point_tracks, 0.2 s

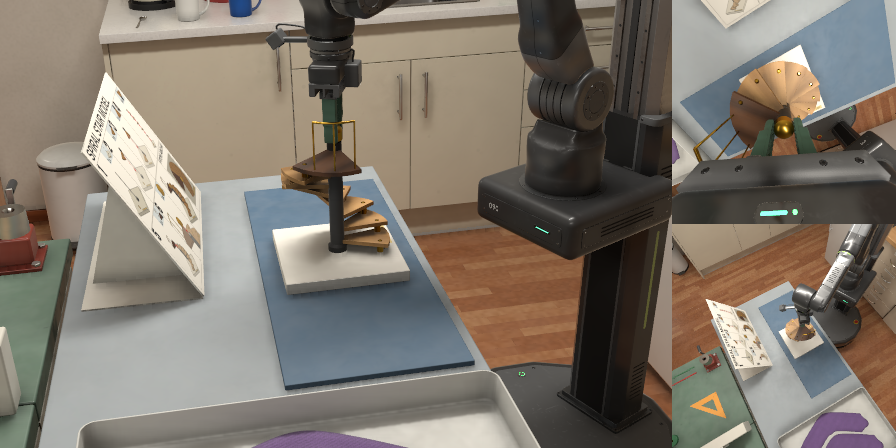R -4 -146 1375, 3 90 44, 20 -44 88, 27. Base. Camera 1572, -3 -90 -44
0: (329.8, 55.7, 1.323)
1: (329.4, 135.4, 1.355)
2: (335.5, 125.3, 1.396)
base: (0.000, 0.000, 0.000)

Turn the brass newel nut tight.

0: (330.1, 56.0, 1.323)
1: (328.7, 132.5, 1.369)
2: (336.8, 128.9, 1.383)
